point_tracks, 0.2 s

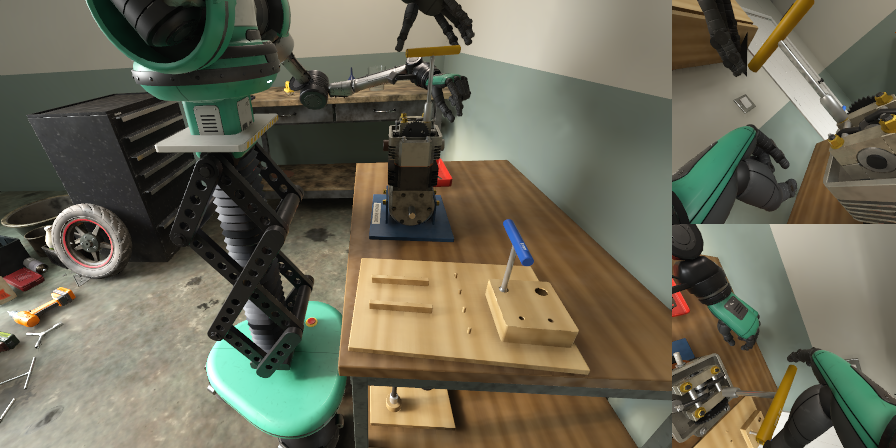R 206 -394 706, 10 99 9, 98 -11 14, 96, tips 16 -21 119, 22 117 119, 4 135 117, -15 130 111, -33 115 94. L 314 -290 839, 30 95 -5, -27 14 95, 7, tips 15 -32 124, 15 -63 125, 6 -44 74, -10 -40 66, -22 -39 60. Base. Camera 1242, -6 -86 -51
0: (424.2, -11.8, 0.695)
1: (403.0, 46.3, 0.698)
2: (452.3, 44.8, 0.714)
3: (0.016, -0.021, 0.119)
4: (0.022, 0.117, 0.119)
5: (0.004, 0.135, 0.117)
6: (-0.015, 0.130, 0.111)
7: (-0.033, 0.115, 0.094)
10: (439.4, 71.0, 0.846)
11: (450.8, 115.5, 0.852)
12: (457.2, 110.8, 0.827)
13: (0.015, -0.032, 0.124)
14: (0.015, -0.063, 0.125)
15: (0.006, -0.044, 0.074)
16: (-0.010, -0.040, 0.066)
17: (-0.022, -0.039, 0.060)
base: (0.000, 0.000, 0.000)

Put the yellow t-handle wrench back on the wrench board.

0: (424.7, -7.3, 0.695)
1: (403.6, 50.7, 0.698)
2: (452.8, 49.1, 0.714)
6: (-0.015, 0.129, 0.111)
7: (-0.034, 0.116, 0.094)
10: (439.6, 71.0, 0.845)
11: (451.0, 115.6, 0.851)
12: (457.4, 110.9, 0.826)
14: (0.015, -0.062, 0.125)
15: (0.006, -0.044, 0.073)
